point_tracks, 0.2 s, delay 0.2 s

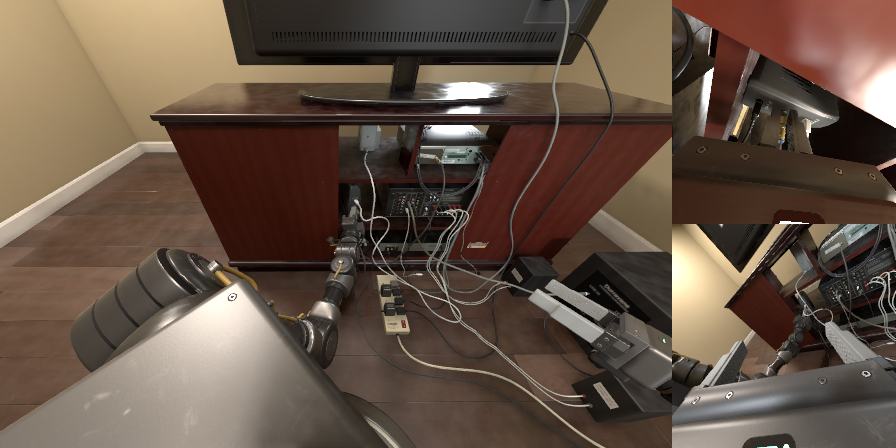R 345 112 362, -52 -51 69, 79 4 62, 110. L 74 -51 910, 16 -73 66, -27 -67 -69, 11. Head 45 41. Camera 812, 0 -75 -66
0: (661.6, 362.2, 0.279)
1: (539.9, 299.4, 0.322)
2: (556.0, 286.8, 0.402)
10: (349.8, 233.0, 0.831)
11: (352.4, 207.7, 0.899)
12: (354.1, 213.1, 0.921)
head: (0.780, 0.722)

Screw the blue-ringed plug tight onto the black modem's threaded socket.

0: (661.9, 362.4, 0.279)
1: (540.1, 299.6, 0.321)
2: (556.2, 286.9, 0.402)
10: (350.3, 226.2, 0.808)
11: (355.2, 204.8, 0.893)
12: (351.5, 214.0, 0.920)
head: (0.782, 0.721)
